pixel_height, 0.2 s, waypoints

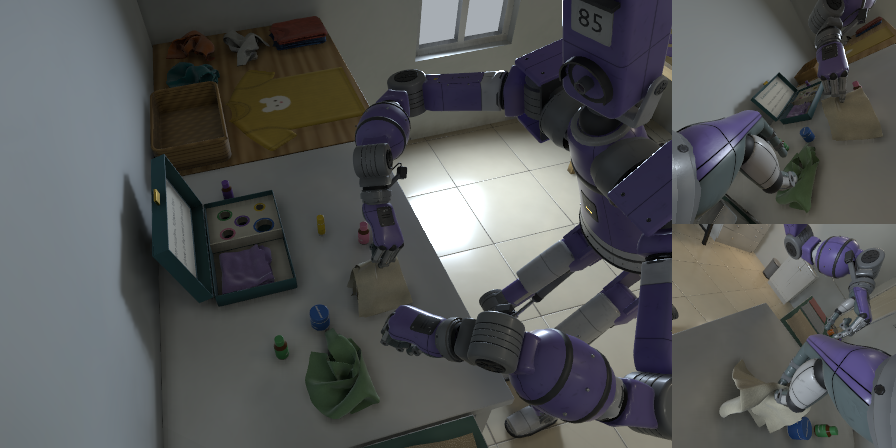R 54 854 700, -23 97 -11, 40 -1 -91, 0, tips 14 36 123, 17 51 124, 7 44 64, -10 43 57. L 78 798 469, -21 97 15, 79 26 -55, 14, tips 15 -27 124, 15 -67 125, 6 -44 74, -10 -40 66. Base. Camera 971, -3 72 69, 100 5 0

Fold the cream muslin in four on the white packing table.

R378253142501500501500t502504499i500498499m500501499r500499500 L400341172500499500499t500500500i500500500m500500500r500500500 B501500500
